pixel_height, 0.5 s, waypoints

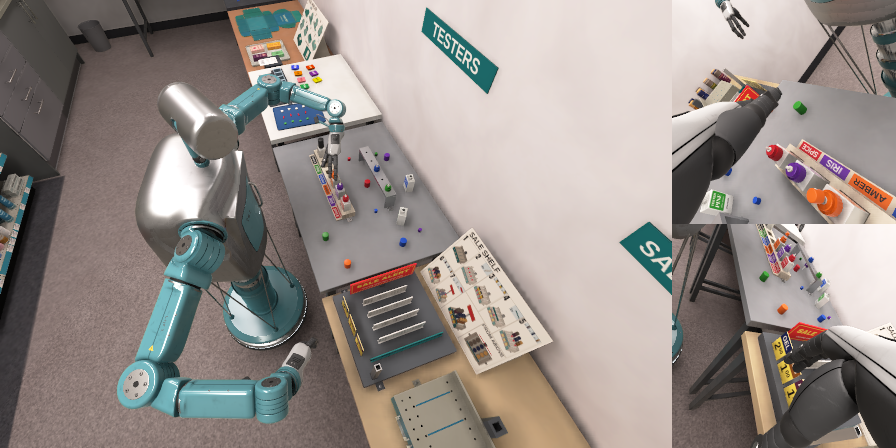R -116 927 166, 0 100 0, 42 0 91, 96, tips 15 -12 123, 21 106 124, 4 106 125. L -28 948 952, 0 100 -5, 1 5 100, 30, tips 56 -104 75, 27 -144 97, 5 -154 102. Base. Camera 1114, -2 83 56, 100 2 0

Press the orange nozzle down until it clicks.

R300363188500500500500 L331181093462501502499t501500500i500501500m500500500
